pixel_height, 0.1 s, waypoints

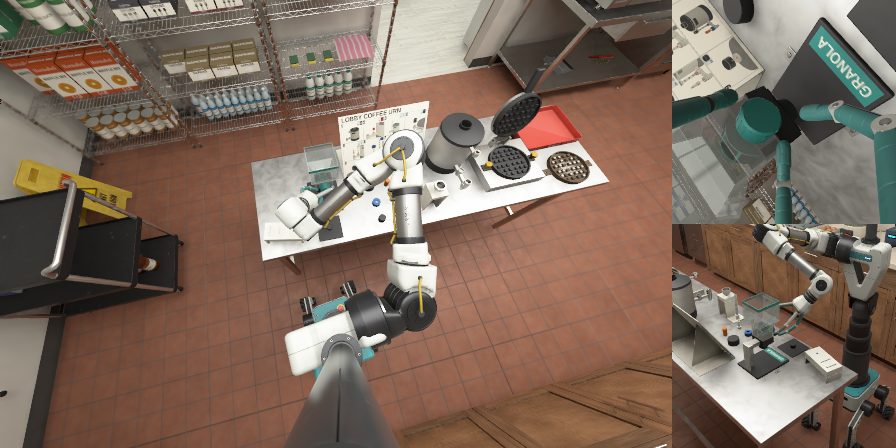R -64 848 467, 27 73 63, -85 49 -21, 57, tips 0 -57 200, 21 12 199, -21 12 200. Camera 1005, 0 93 36, 100 0 0

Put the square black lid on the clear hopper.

R324206130470508518490t500525500i503502500m496502500
